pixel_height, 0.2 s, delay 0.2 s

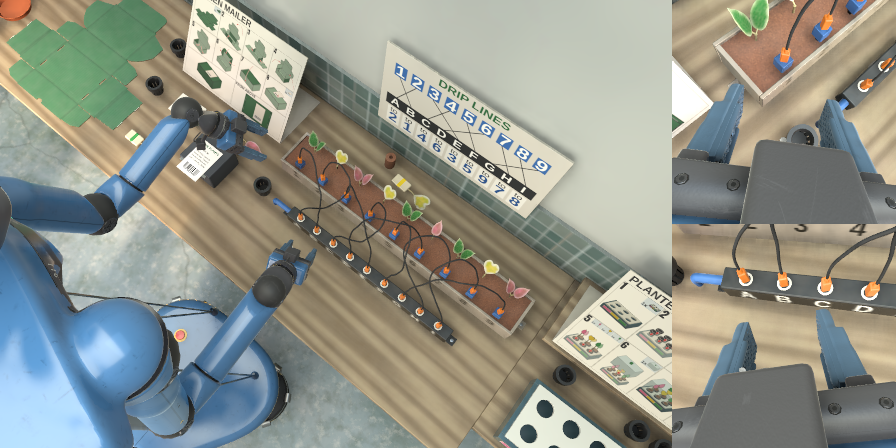R -92 1369 444, 26 70 66, 93 0 -37, 55. L -203 1322 728, 71 70 0, 1 0 -100, 68. Base. Camera 1510, 0 94 35, 100 0 0

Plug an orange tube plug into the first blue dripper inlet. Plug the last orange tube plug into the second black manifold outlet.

R300249141500500500535 L260143189500500500522 B500500500
